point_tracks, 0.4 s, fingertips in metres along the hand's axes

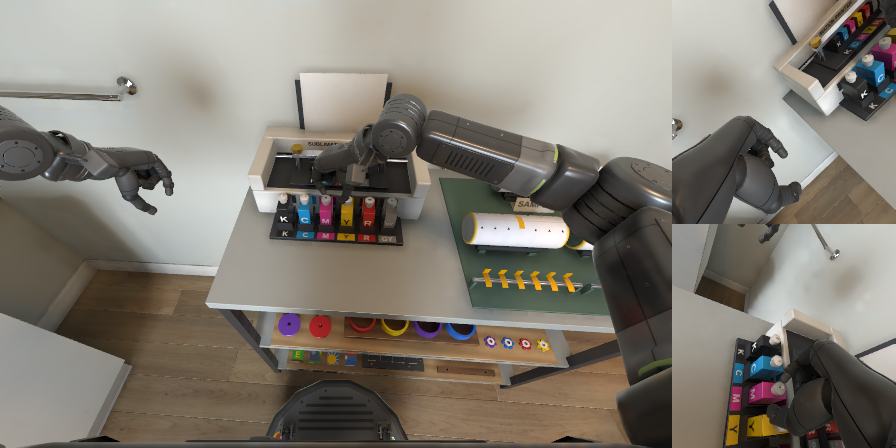R -7 -65 582, -2 59 81, -87 -41 28, 18, tips 16 23 125, 15 70 125, 6 43 74, -10 41 66, -21 39 60. L -340 -49 520, 1 62 78, -27 76 -60, 21, tips 15 -22 124, 15 -72 126, 7 -44 74, -10 -40 66, -21 -39 59. Base. Head 0 50. Camera 567, 0 -62 -78
0: (332.3, 147.9, 0.485)
1: (339.4, 196.3, 0.577)
2: (324.1, 189.6, 0.587)
3 thumb: (0.016, 0.023, 0.125)
4 index: (0.015, 0.070, 0.125)
5 middle: (0.006, 0.043, 0.074)
6 ring: (-0.010, 0.041, 0.066)
7 little: (-0.021, 0.039, 0.060)
10: (119.0, 144.9, 0.426)
11: (151.4, 205.3, 0.507)
12: (165.3, 190.5, 0.532)
13 thumb: (0.015, -0.022, 0.124)
14 index: (0.015, -0.072, 0.126)
15 middle: (0.007, -0.044, 0.074)
16 ring: (-0.010, -0.040, 0.066)
17 little: (-0.021, -0.039, 0.059)
base: (0.000, 0.000, 0.000)
head: (0.001, 0.873)

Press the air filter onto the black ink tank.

0: (391.0, 152.8, 0.452)
1: (388.8, 203.5, 0.544)
2: (371.8, 196.4, 0.555)
3 thumb: (0.016, 0.024, 0.125)
4 index: (0.015, 0.069, 0.125)
6 ring: (-0.010, 0.041, 0.067)
10: (119.0, 145.1, 0.426)
11: (151.4, 205.4, 0.508)
12: (165.3, 190.6, 0.532)
13 thumb: (0.016, -0.022, 0.125)
14 index: (0.015, -0.071, 0.126)
16 ring: (-0.010, -0.041, 0.065)
17 little: (-0.022, -0.039, 0.060)
